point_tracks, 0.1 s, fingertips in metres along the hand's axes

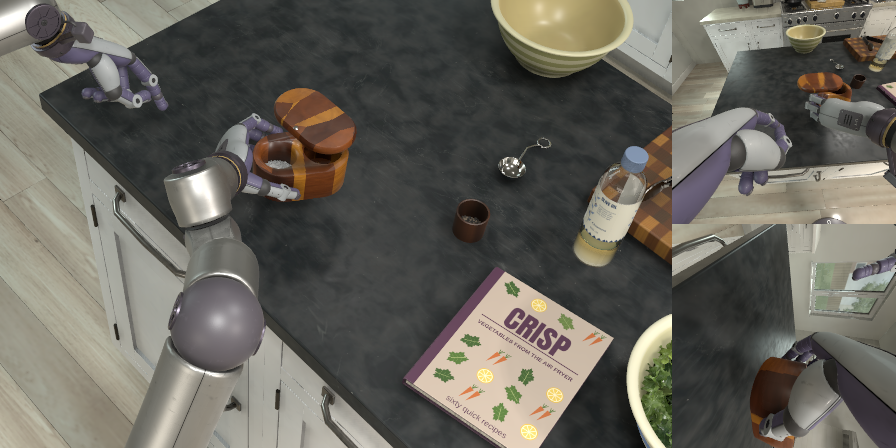R -88 -82 1501, 69 14 71, -43 -71 56, 86, tips 18 3 137, 28 106 138, 6 105 138, -17 104 134. L -301 -145 1407, 17 89 42, -48 45 -76, 0, tips 36 -86 104, 29 -124 133, 6 -28 83, -11 -24 77. Camera 1240, 7 -62 -78
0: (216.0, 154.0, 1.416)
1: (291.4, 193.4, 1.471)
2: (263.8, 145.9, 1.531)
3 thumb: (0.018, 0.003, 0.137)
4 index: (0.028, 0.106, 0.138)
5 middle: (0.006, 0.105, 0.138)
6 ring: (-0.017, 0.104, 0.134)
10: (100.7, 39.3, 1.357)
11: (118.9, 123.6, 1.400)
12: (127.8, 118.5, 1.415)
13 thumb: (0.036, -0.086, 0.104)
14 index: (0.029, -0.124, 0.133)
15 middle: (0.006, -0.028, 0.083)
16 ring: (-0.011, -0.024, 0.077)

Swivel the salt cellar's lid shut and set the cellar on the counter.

0: (199.4, 163.4, 1.396)
1: (274.5, 191.1, 1.465)
2: (243.3, 153.2, 1.512)
3 thumb: (0.016, 0.037, 0.134)
4 index: (0.027, 0.088, 0.140)
5 middle: (0.005, 0.094, 0.138)
6 ring: (-0.017, 0.099, 0.134)
10: (106.0, 41.9, 1.377)
11: (125.1, 125.5, 1.415)
12: (133.7, 120.6, 1.431)
14 index: (0.029, -0.125, 0.133)
15 middle: (0.005, -0.028, 0.083)
